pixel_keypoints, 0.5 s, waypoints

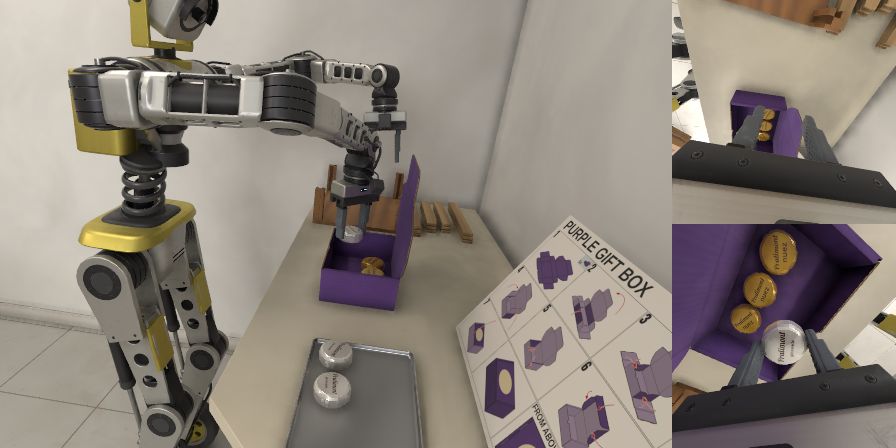R 35 16 979, -10 93 35, -77 15 -62, 55. L 131 -175 1121, 3 98 18, 99 -1 -12, 51. Base. Camera 1311, 10 -93 -35

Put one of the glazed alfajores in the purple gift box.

R520428545525496540505502546 L547332500561400500535401500 B500500500
